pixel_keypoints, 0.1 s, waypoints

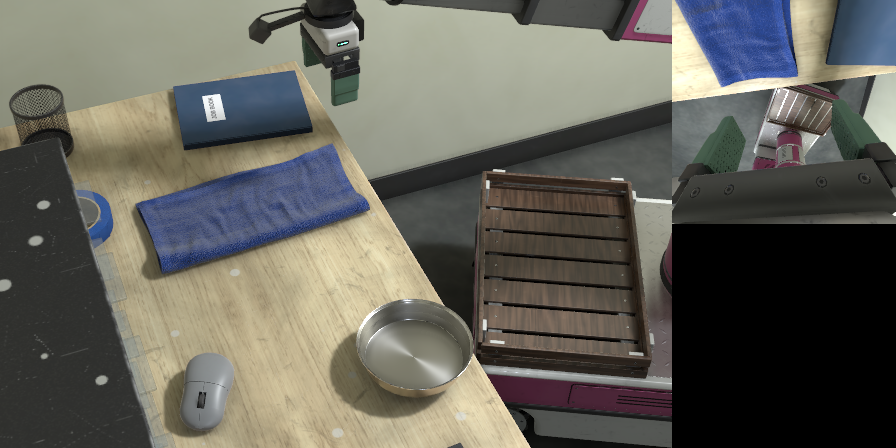R -9 -218 1566, 1 71 70, -40 -64 66, 94. Camera 1905, -1 -72 -70

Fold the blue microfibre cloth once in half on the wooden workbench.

done
